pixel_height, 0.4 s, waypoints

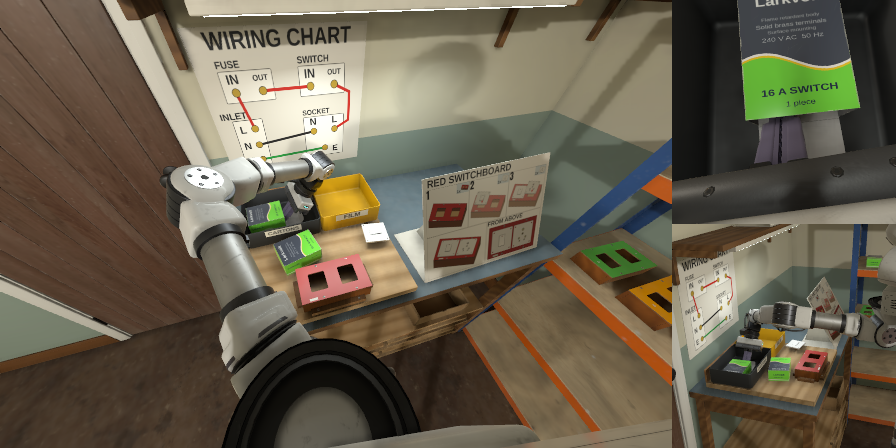R -177 544 529, -59 79 -17, -41 -11 90, 1. Base. Camera 600, 0 74 67, 100 0 0

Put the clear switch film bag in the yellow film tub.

R290211070501506482499 B500500500
